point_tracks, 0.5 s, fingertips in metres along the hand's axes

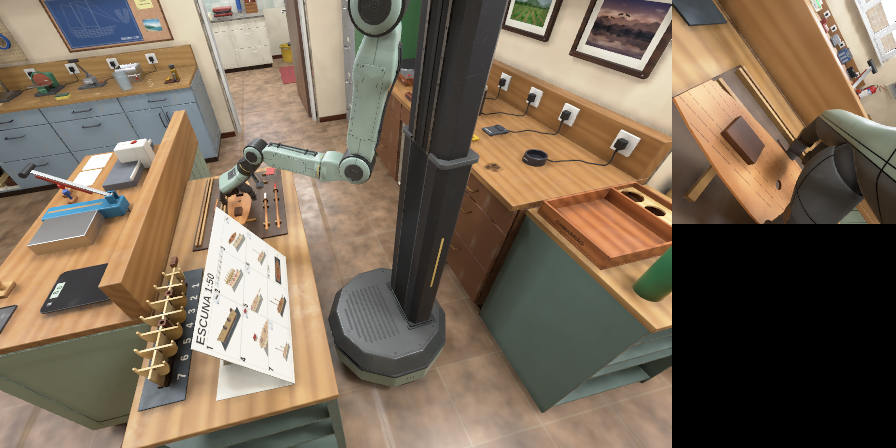R -380 -95 1188, 0 46 89, -98 18 -10, 61, tips 19 1 150, 20 110 151, 8 53 77, -13 50 69. Base. Camera 796, -7 -73 -68
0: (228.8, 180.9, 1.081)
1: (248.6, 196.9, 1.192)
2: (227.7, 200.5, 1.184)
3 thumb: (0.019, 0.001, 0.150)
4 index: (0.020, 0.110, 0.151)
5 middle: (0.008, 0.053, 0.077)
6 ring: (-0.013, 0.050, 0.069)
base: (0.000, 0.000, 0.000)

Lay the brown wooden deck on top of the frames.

0: (226.0, 181.9, 1.064)
1: (244.4, 198.5, 1.173)
2: (227.1, 201.5, 1.167)
3 thumb: (0.019, 0.011, 0.150)
4 index: (0.020, 0.102, 0.151)
6 ring: (-0.013, 0.052, 0.067)
